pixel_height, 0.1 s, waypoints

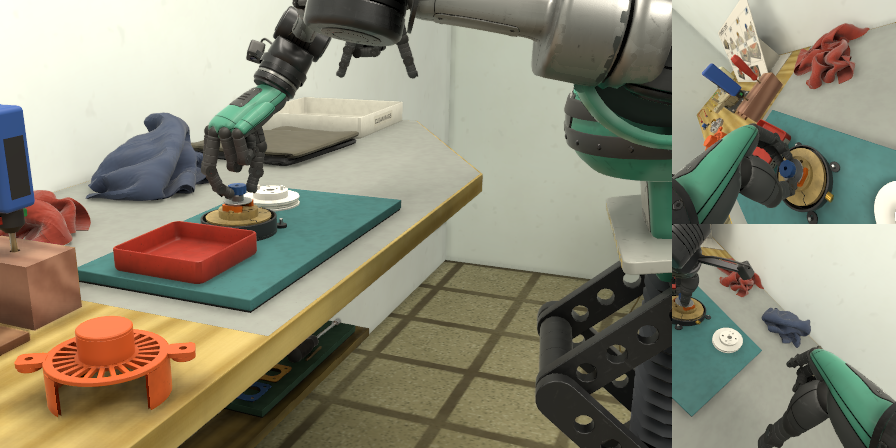R 63 132 1313, 0 100 0, -97 0 24, 72, tips 15 -12 123, 16 105 124, 6 44 74, -10 40 67, -22 39 60. L -138 256 1054, 1 100 -1, 83 -1 56, 24, tips 14 -26 124, 24 -66 125, 5 -65 126, -10 -43 56, -22 -42 51. Base. Camera 339, 0 28 96, 100 2 0

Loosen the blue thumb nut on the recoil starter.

R375069208500500500499t500500500i500500500m500500500r500501501l501500501 L237184083500583499508t500502500i500496500m501493500r500502506l500502504 B499500500
